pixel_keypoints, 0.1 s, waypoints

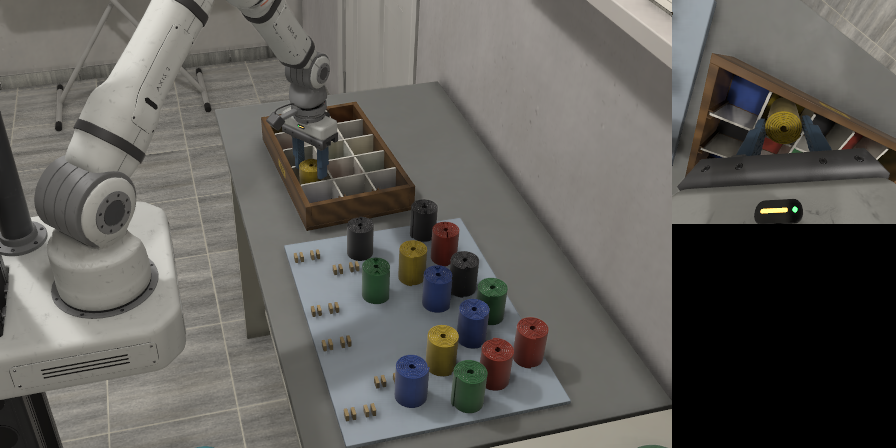R -51 -117 1738, 1 80 60, -75 -39 53, 52. Base. Camera 1804, -1 -80 -60

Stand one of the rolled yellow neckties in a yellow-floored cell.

R472337499489424498460403501
